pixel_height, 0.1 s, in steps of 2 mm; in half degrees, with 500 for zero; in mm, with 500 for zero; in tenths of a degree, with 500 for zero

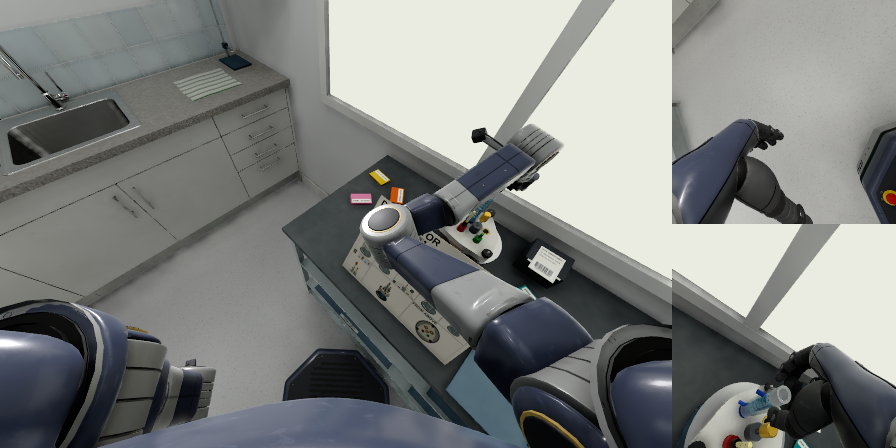R 437 471 437, 1 100 2, 78 -2 63, 33, tips 15 23 124, 24 70 126, 7 71 125, -10 40 62, -22 40 56. L -466 976 -58, 43 81 -40, 71 -57 -41, 96, tips 15 12 123, 21 -106 124, 4 -106 125, -13 -107 122, -28 -104 102. Base. Camera 1570, 0 82 57, 100 0 0

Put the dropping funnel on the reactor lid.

R493189551500500500501t500500500i500501500m500500500r500500501l501499503 L196403297 B500500500
